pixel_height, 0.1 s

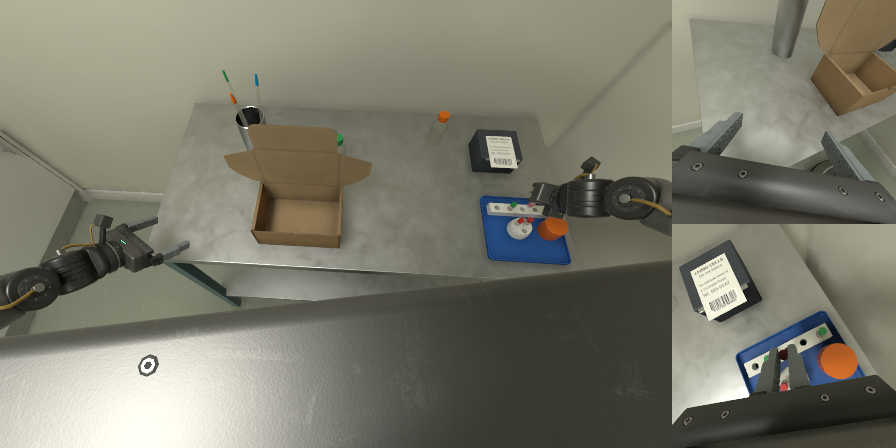R 534 712 406, 17 86 49, 95 0 -33, 12. L -422 718 310, 50 58 65, 81 -5 -58, 110. Base. Camera 818, 0 91 42, 100 0 0

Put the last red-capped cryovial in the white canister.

R541206116500485501496 L167232101
